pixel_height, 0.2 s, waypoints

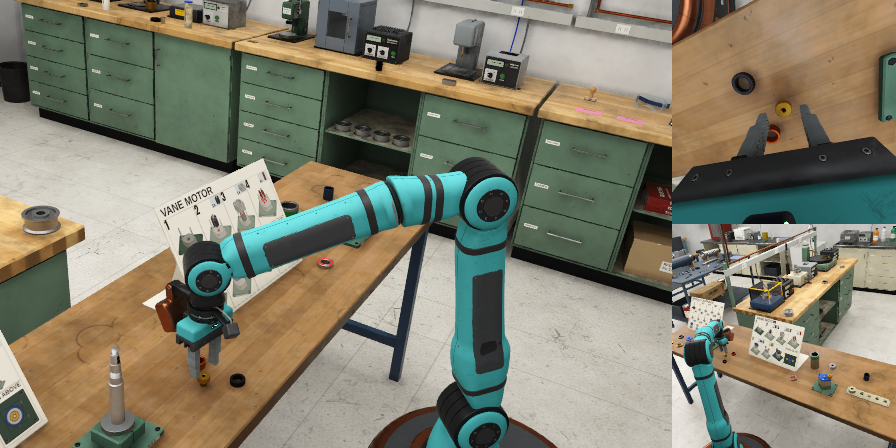R -172 872 1083, 0 100 0, -55 0 -83, 44. Camera 924, 5 44 90, 99 -11 0

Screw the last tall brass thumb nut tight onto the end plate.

R204363052
